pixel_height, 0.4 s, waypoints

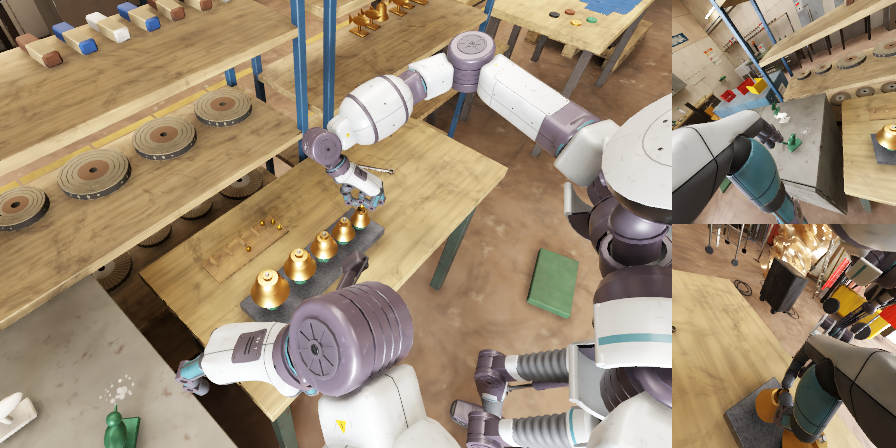R 99 878 787, 0 100 1, 97 0 -24, 0, tips 24 43 133, 28 71 136, 9 56 79. L -91 555 187, 0 100 1, 99 0 -10, 119, tips 21 14 152, 30 -130 154, 6 -130 154. Base. Camera 992, 2 77 64, 100 -3 0

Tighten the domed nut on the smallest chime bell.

R361207112499601500501t501508497i501492495m500500500 L257379436 B500500500
